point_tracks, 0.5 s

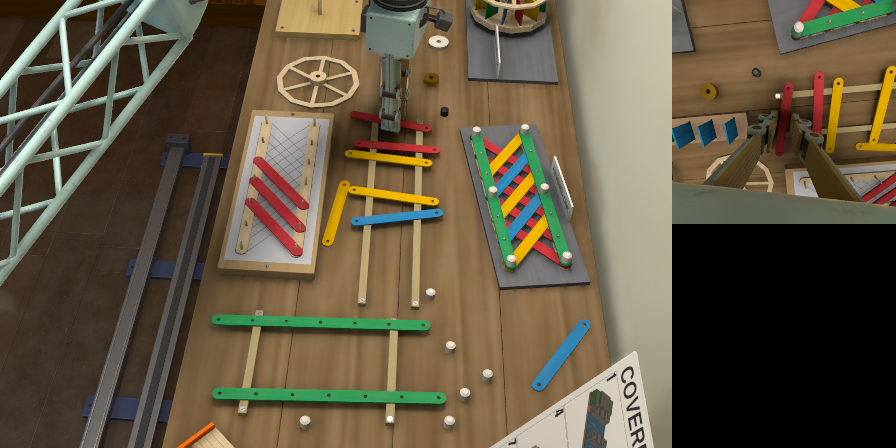R 103 -198 1624, 0 69 73, -30 69 -66, 27. Camera 1079, 0 -69 -73
0: (395.7, 57.0, 1.537)
1: (396.1, 104.2, 1.639)
2: (389.3, 120.1, 1.609)

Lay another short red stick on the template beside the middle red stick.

0: (395.8, 57.5, 1.536)
1: (395.3, 106.1, 1.636)
2: (390.1, 118.4, 1.613)
